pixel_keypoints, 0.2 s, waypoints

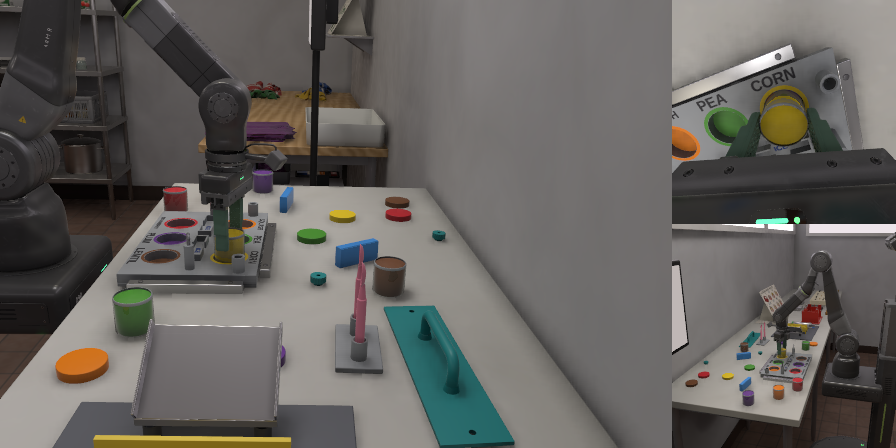R -182 23 966, -4 94 33, -20 32 -93, 51. Base. Camera 1268, 4 -94 -33

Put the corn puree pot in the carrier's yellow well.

R391423502400515500386535505 B500500500
